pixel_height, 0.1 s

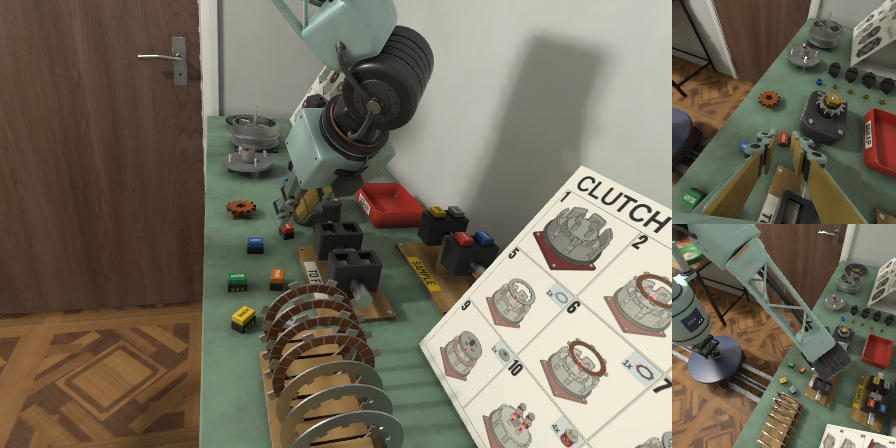R -36 338 668, -31 79 53, 87 0 50, 28. Camera 403, 5 47 88, 99 -11 0

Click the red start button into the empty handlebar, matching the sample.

R290215051500500500501
